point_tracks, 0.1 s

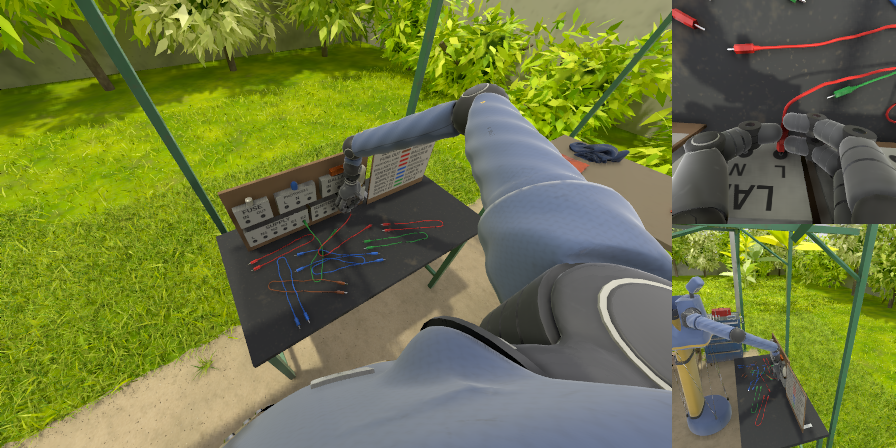R 63 -78 1153, -3 62 78, -86 38 -33, 1, tips 0 -14 159, 15 8 160, -15 11 161. Base. Head -23 49. Camera 910, 0 -65 -76
0: (349.1, 190.7, 1.059)
1: (349.1, 207.2, 1.157)
2: (345.6, 208.6, 1.150)
3: (0.000, -0.014, 0.159)
4: (0.015, 0.008, 0.160)
5: (-0.015, 0.011, 0.161)
base: (0.000, 0.000, 0.000)
head: (-0.407, 0.851)

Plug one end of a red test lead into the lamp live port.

0: (348.3, 189.3, 1.061)
1: (348.3, 205.9, 1.158)
2: (345.0, 207.3, 1.152)
3: (0.000, 0.007, 0.144)
4: (0.015, -0.009, 0.149)
5: (-0.015, -0.007, 0.149)
